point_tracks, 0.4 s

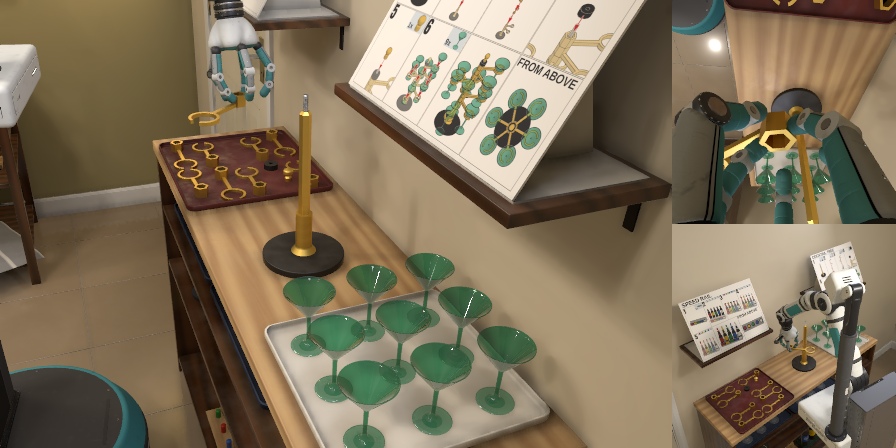R -196 -271 1352, 11 95 29, 89 4 -46, 69, tips 0 -39 146, 19 -8 148, 26 36 146, -27 36 146, -22 -8 149. Base. Camera 1587, 4 -87 -49
0: (231.4, 32.1, 1.317)
1: (223.1, 93.3, 1.373)
2: (258.5, 90.9, 1.331)
3: (0.000, -0.039, 0.146)
4: (0.019, -0.008, 0.148)
5: (0.026, 0.036, 0.146)
6: (-0.027, 0.036, 0.146)
7: (-0.022, -0.008, 0.149)
base: (0.000, 0.000, 0.000)

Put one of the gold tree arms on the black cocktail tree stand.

0: (261.3, 15.2, 1.240)
1: (251.1, 80.2, 1.299)
2: (284.6, 79.1, 1.244)
4: (0.002, -0.007, 0.139)
5: (0.026, 0.036, 0.147)
6: (-0.026, 0.036, 0.147)
7: (-0.003, -0.006, 0.140)
